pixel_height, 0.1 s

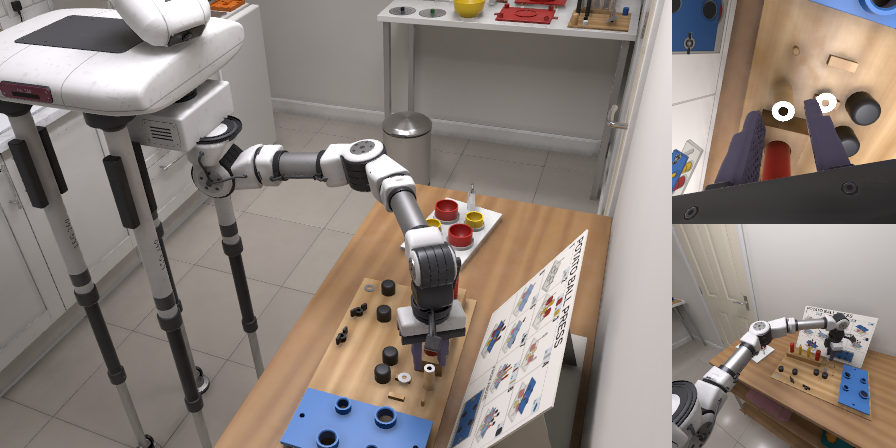R 117 880 794, 0 100 1, -99 0 -13, 34. Base. Camera 967, -3 58 81, 100 6 0

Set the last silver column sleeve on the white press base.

R429361079500500501500 B500500500
